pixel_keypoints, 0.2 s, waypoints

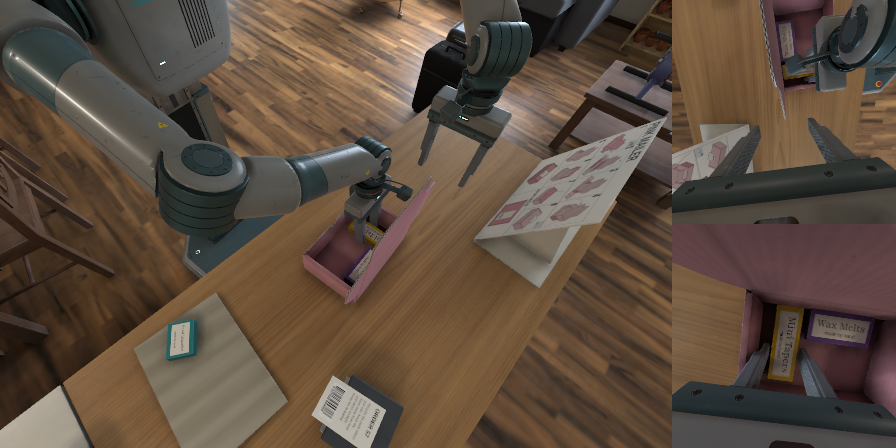R 84 18 836, 6 58 81, -62 66 -43, 53. L 234 -120 680, -2 53 85, -79 -52 31, 87. Base. Camera 740, 2 -53 -85

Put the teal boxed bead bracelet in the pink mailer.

R534444433541478442524506440 L625352500584400500628435500 B500500500
